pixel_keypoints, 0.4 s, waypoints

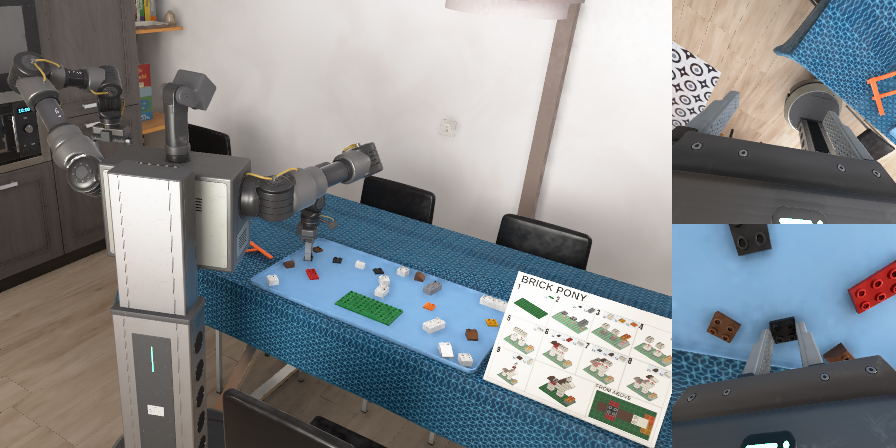R -97 108 2184, -7 91 41, -11 40 -91, 31. L -755 -216 2093, -7 91 41, 99 12 -10, 110. Base. Camera 1025, 7 -91 -41

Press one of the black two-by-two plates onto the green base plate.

R474497500473538500471548500 L276353500 B500500501
